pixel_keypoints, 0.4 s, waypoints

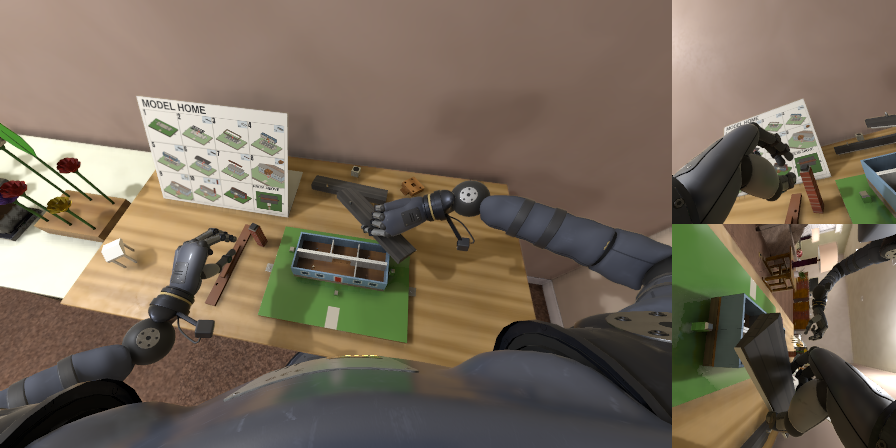R 101 -6 651, -47 -7 88, -81 44 -39, 35, tips 15 12 124, 15 80 126, 6 45 62, -10 43 56, -22 42 51. L -244 52 582, 34 -22 91, 9 97 20, 15, tips 15 -32 125, 24 -62 126, 6 -62 126, -10 -40 66, -21 -39 59. Base. Camera 1478, 0 -51 -86

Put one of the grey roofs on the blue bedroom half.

R563501512526502485519518484t501518498i501482497m500500500r500500500l501500500 L347561501395545502392519499t500500500m500499500r500500500l499500500 B500500500
